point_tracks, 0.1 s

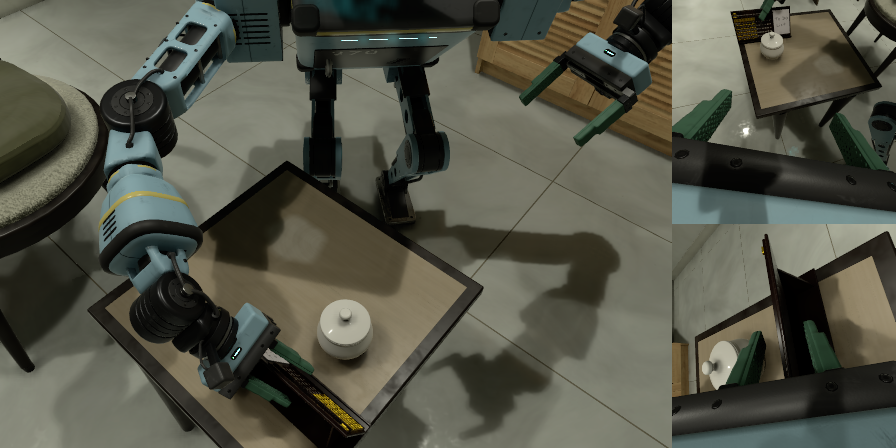R -60 222 742, 72 57 40, -59 80 -8, 44. L 326 -162 788, -72 67 19, -41 -63 66, 110. Camera 1241, 1 -63 -77
0: (223.4, 340.2, 0.694)
1: (305.6, 362.3, 0.745)
2: (278.4, 400.2, 0.739)
10: (619.4, 55.5, 0.764)
11: (525.0, 93.9, 0.830)
12: (584.9, 137.4, 0.745)

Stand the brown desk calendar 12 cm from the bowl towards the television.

0: (210.0, 330.3, 0.679)
1: (294.8, 353.5, 0.730)
2: (266.9, 392.1, 0.725)
10: (619.4, 55.4, 0.764)
11: (525.0, 93.9, 0.830)
12: (584.9, 137.2, 0.745)
